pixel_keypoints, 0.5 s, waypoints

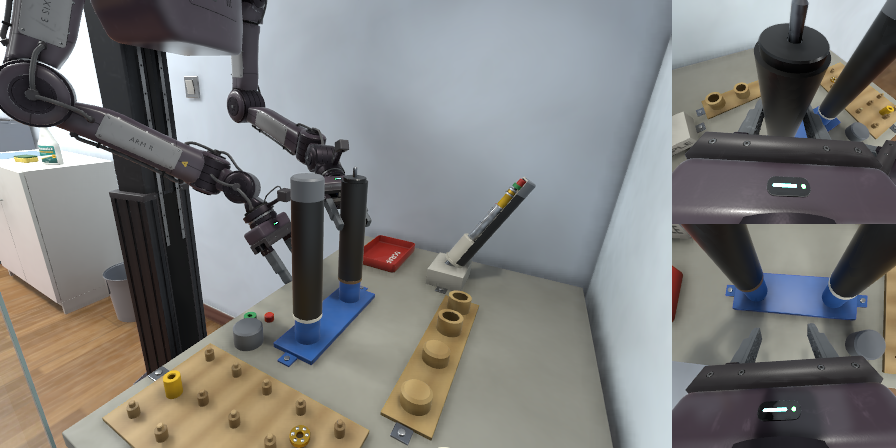R -89 99 722, 53 85 8, -36 31 -88, 66. L 36 -5 697, 34 74 -58, -92 11 -39, 53. Base. Camera 420, 3 -94 -34

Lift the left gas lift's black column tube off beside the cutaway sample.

R447513556492552543481577544 L497438501502499506529493501 B500500500
